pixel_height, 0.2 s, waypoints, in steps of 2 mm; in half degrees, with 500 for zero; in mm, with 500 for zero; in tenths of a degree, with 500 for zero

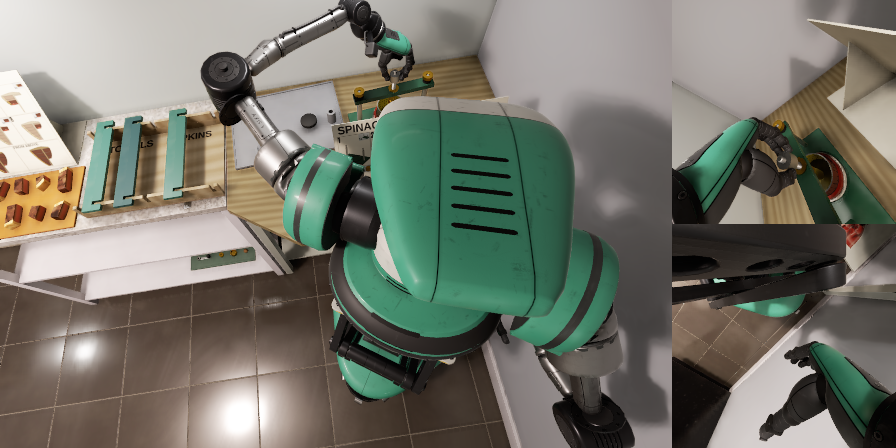R 350 994 107, 24 46 -86, -3 89 46, 96, tips 15 -12 123, 21 106 124, 4 106 125, -13 107 122, -28 104 102. L 104 717 749, 0 100 0, -98 0 -17, 21, tips 15 -29 124, 24 -65 125, 7 -65 125, -10 -43 56, -22 -42 51. Base. Camera 1778, -7 91 40, 100 8 0

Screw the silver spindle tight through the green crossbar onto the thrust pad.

R494329392 L394074530500551500485t499493498i499503499m500505498r500500500l501501500
